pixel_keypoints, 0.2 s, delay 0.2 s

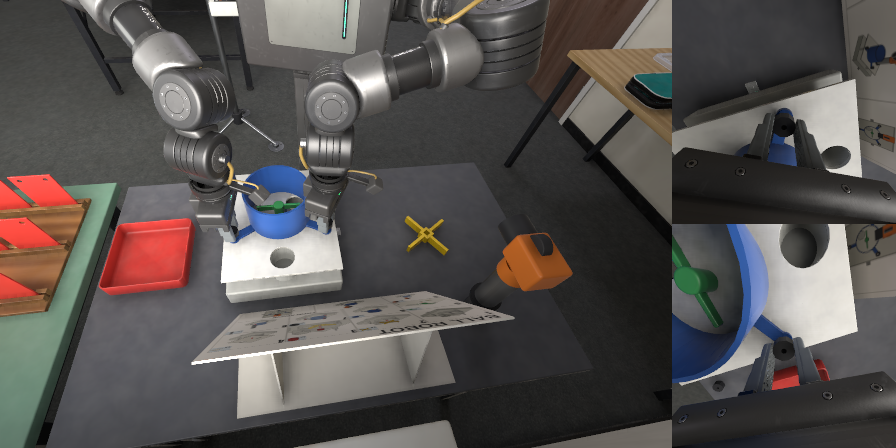R -217 12 635, -5 58 81, 3 81 -58, 25. L -20 -6 660, -5 58 81, -37 74 -56, 26. Base. Camera 667, 5 -58 -81

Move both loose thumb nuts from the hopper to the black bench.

R378445488394497478393510501 L491433488487497501492486479 B500500500
